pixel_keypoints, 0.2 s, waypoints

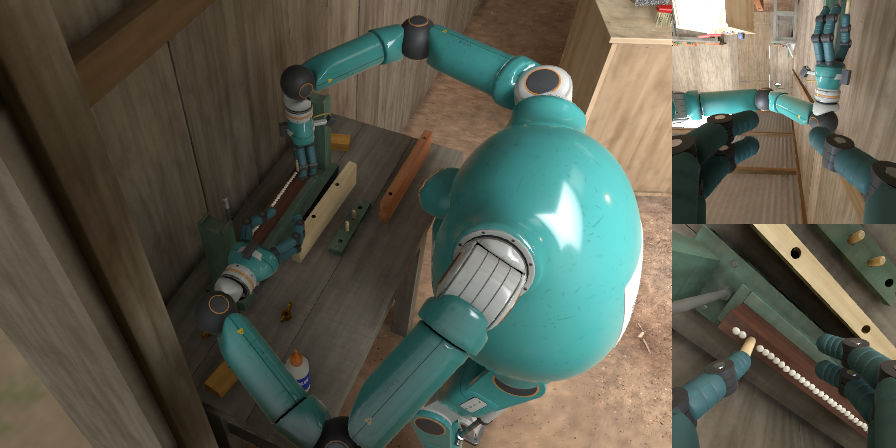R -81 -142 1467, 0 65 76, 33 72 -61, 51, tips 0 -35 146, 12 33 147, -12 32 147. L -100 -10 1171, 43 -67 61, -90 -33 27, 38, tips 0 28 146, 12 -28 147, -12 -27 147. Base. Camera 1162, 0 -66 -75

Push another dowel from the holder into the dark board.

R464359506463404504471430507t500501501i500501500m500500500 L414558500434484500459497501t500500500i500500500m500501500 B500500500
